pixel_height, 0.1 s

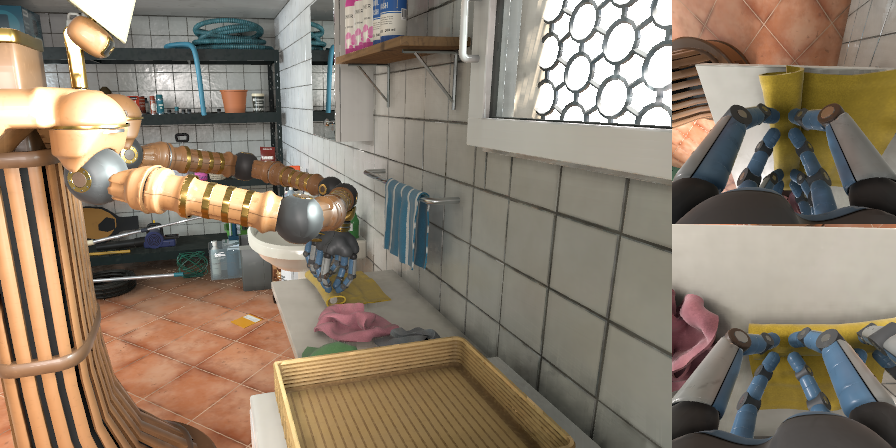R -18 562 1405, -14 99 -3, 49 10 87, 24, tips 0 -22 179, 22 0 179, 0 22 179, -22 0 179. L -58 562 1533, -14 99 -4, 49 10 86, 24, tips 0 22 179, 22 0 179, 0 -22 179, -23 0 180. Base. Camera 611, 0 25 97, 100 1 0

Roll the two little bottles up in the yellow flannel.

R334284050500500499501t500500499i500500500m500501500r500500500 L322270049501500500501t500500500i500500500m501499500r501500500 B500500500
